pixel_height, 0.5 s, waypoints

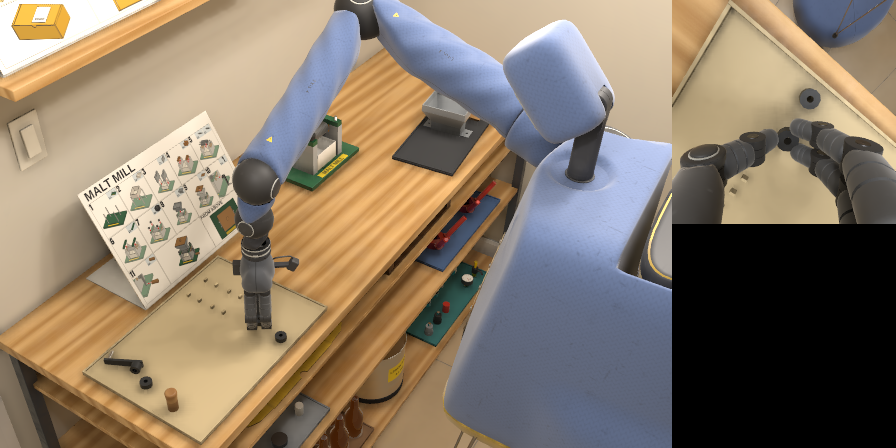R -154 1240 1232, -1 100 0, 3 0 -100, 12, tips 0 -18 176, 15 16 178, -15 18 178. Base. Camera 1297, 0 63 78, 100 -1 0

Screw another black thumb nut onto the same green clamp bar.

R264263098500442500488t500510496i500492497m500490497 B500501500
